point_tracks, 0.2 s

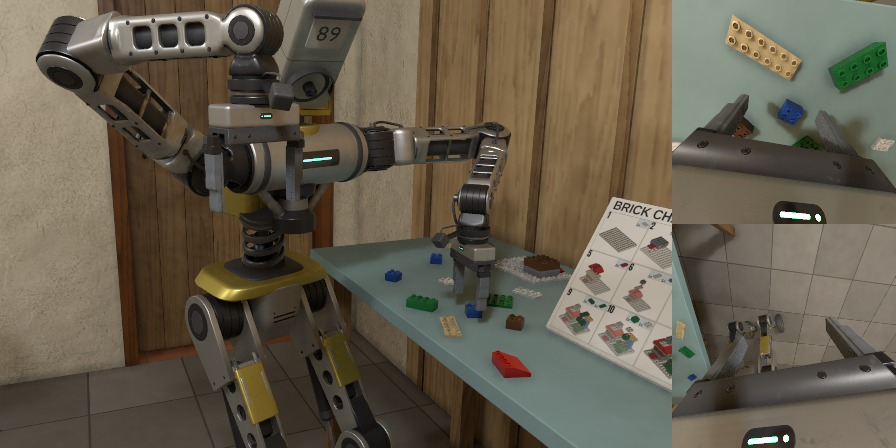R -104 -36 817, -1 97 23, -74 15 -65, 110. L 282 152 1306, -1 97 24, -25 -23 94, 94. Base. Camera 497, 1 -97 -23
0: (253.9, 103.4, 0.789)
1: (294.7, 190.4, 0.859)
2: (213.0, 202.1, 0.774)
10: (471.7, 240.3, 1.278)
11: (456.5, 286.4, 1.360)
12: (481.2, 304.7, 1.253)
base: (0.000, 0.000, 0.000)

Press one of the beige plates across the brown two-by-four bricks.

0: (253.7, 103.5, 0.789)
1: (294.6, 190.4, 0.859)
2: (212.9, 202.3, 0.774)
10: (461.4, 247.5, 1.246)
11: (451.2, 294.0, 1.329)
12: (465.9, 314.0, 1.219)
